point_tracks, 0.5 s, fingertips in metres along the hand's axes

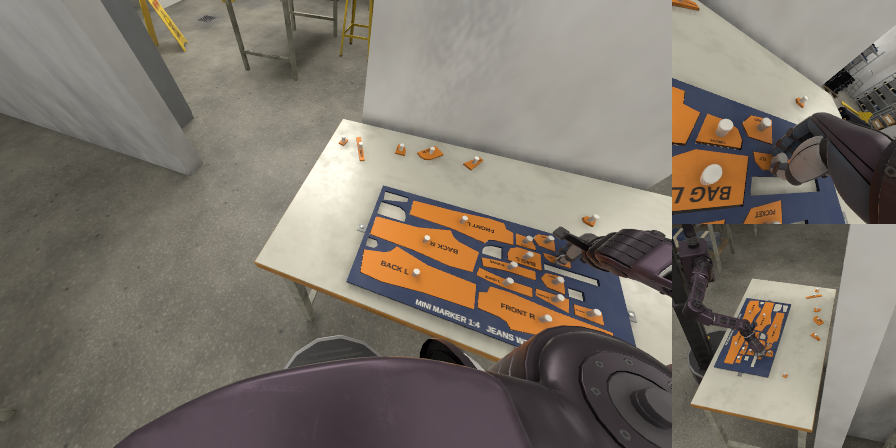R 530 80 558, 1 53 85, 78 -54 33, 6, tips 13 29 105, 21 47 106, 6 47 105, -8 34 51, -18 33 47. Base. Camera 1343, 0 -53 -85
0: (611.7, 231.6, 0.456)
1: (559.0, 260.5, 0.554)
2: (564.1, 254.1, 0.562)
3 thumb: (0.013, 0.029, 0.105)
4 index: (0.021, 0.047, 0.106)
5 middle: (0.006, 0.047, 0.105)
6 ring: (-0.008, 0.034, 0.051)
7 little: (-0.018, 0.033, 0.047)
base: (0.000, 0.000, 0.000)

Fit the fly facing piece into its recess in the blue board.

0: (615.0, 223.9, 0.448)
1: (559.0, 257.2, 0.542)
2: (568.0, 245.8, 0.558)
3 thumb: (0.013, 0.020, 0.105)
4 index: (0.021, 0.059, 0.106)
5 middle: (0.006, 0.058, 0.105)
6 ring: (-0.008, 0.034, 0.053)
7 little: (-0.018, 0.033, 0.048)
